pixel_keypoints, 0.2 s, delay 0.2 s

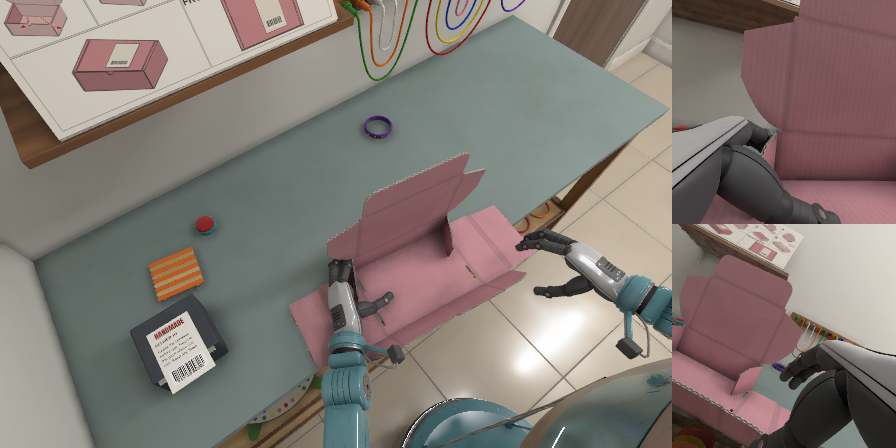R 359 80 714, -52 16 84, -37 -93 -6, 73, tips 15 3 125, 21 91 126, 4 91 125. L 59 110 781, 49 -33 80, 61 79 -4, 91, tips 34 5 123, 21 -101 125, 4 -101 125. Base. Camera 1547, -2 -52 -86

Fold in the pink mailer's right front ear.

R733535558687588549664519565t500500500i501499500m500499500 L503630519543615523516558518t461494498i501507502m500500500 B500500500
